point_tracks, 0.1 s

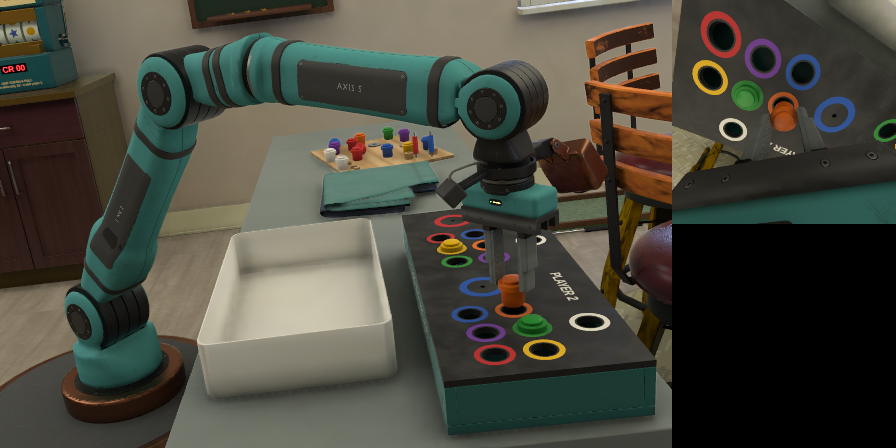R 221 67 915, 12 94 32, -65 -16 74, 34. Base. Camera 1238, -12 -94 -32
0: (506.3, 185.1, 0.877)
1: (528.9, 281.0, 0.895)
2: (493.5, 271.7, 0.934)
base: (0.000, 0.000, 0.000)

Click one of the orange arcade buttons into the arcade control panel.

0: (506.5, 191.5, 0.878)
1: (517.7, 284.2, 0.909)
2: (504.4, 280.6, 0.924)
